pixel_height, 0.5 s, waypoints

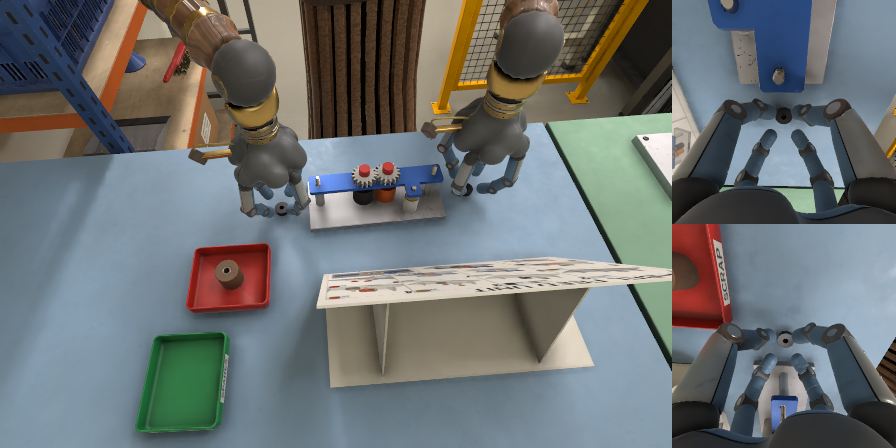R -130 584 418, 0 100 0, 60 0 80, 38, tips 0 -29 179, 29 0 179, 0 29 179, -29 0 179. L 248 585 461, 0 100 0, -78 0 63, 38, tips 0 29 179, 29 0 179, 0 -29 179, -30 0 179. Base. Camera 630, -3 85 52, 100 3 0

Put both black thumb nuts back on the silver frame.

R281205021500500500499t500501500i499500500m500499500r501500500 L467185022500500499501t500499500i499500500m500501500r501500500 B500500500
